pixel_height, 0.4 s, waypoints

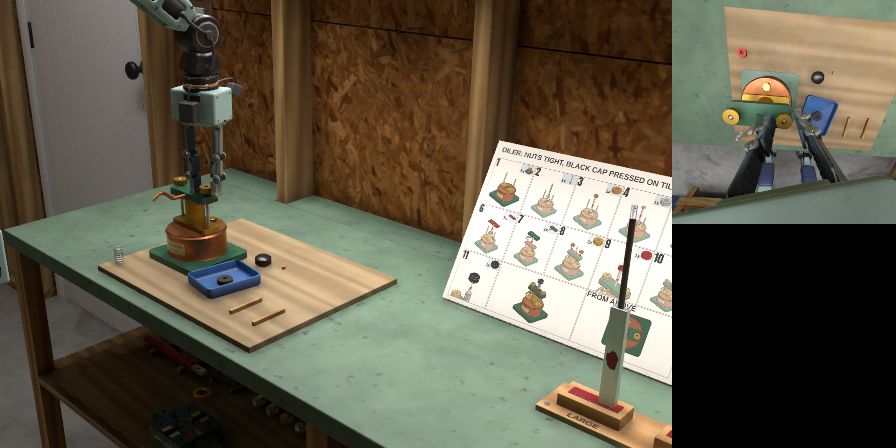R -247 476 1448, -1 100 0, 91 1 -42, 34. Base. Camera 650, 0 36 93, 100 0 0

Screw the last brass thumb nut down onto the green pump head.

R204170200501432500500 B500500500
